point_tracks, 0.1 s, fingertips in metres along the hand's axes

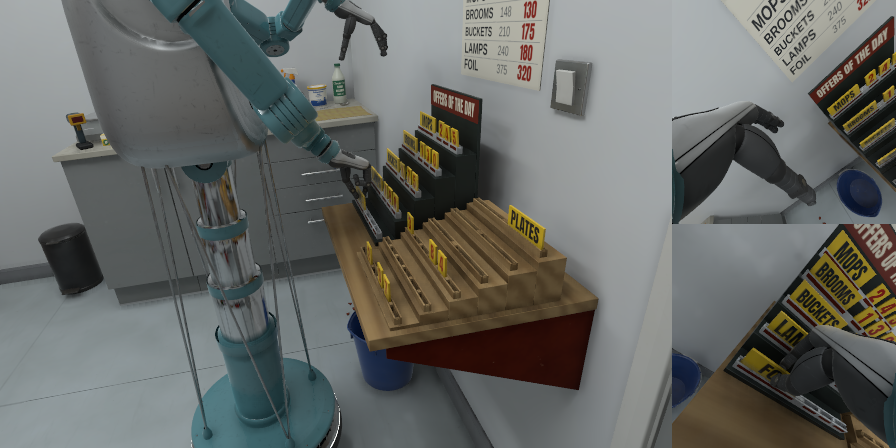R 65 -83 1170, 19 88 44, 98 -19 -3, 0, tips 15 37 125, 16 57 126, 7 45 65. L 74 -468 1176, 9 90 42, -98 15 -11, 96, tips 15 12 123, 21 -106 124, 4 -106 125. Base. Camera 479, -9 -90 -42
0: (351.4, 150.7, 1.117)
1: (355.3, 193.2, 1.171)
2: (362.4, 191.8, 1.170)
3 thumb: (0.015, 0.037, 0.125)
4 index: (0.016, 0.057, 0.126)
5 middle: (0.007, 0.045, 0.065)
10: (359.0, 3.9, 1.125)
11: (341.2, 55.0, 1.170)
12: (382.4, 50.5, 1.182)
13 thumb: (0.015, 0.012, 0.123)
14 index: (0.021, -0.106, 0.124)
15 middle: (0.004, -0.106, 0.125)
base: (0.000, 0.000, 0.000)

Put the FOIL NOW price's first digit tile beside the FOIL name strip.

0: (351.2, 148.9, 1.115)
1: (354.1, 191.8, 1.169)
2: (363.4, 189.9, 1.168)
3 thumb: (0.015, 0.033, 0.125)
4 index: (0.015, 0.062, 0.126)
5 middle: (0.007, 0.046, 0.068)
10: (359.0, 4.0, 1.125)
11: (341.2, 55.1, 1.170)
12: (382.4, 50.6, 1.182)
